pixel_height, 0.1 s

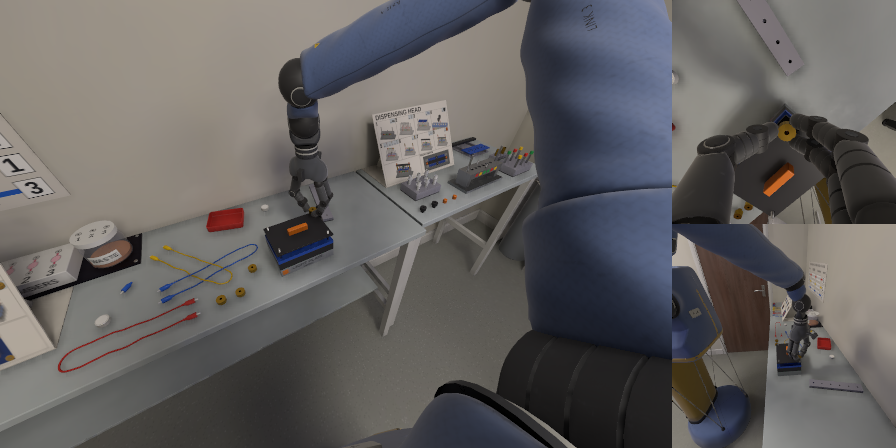R -77 471 609, 0 100 0, 93 0 -37, 13, tips 0 -18 177, 15 17 178, -15 18 178. Base. Camera 592, 0 66 75, 100 0 0

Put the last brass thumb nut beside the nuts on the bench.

R310206121500452500487t500511496i500493497m500493497 B500500500
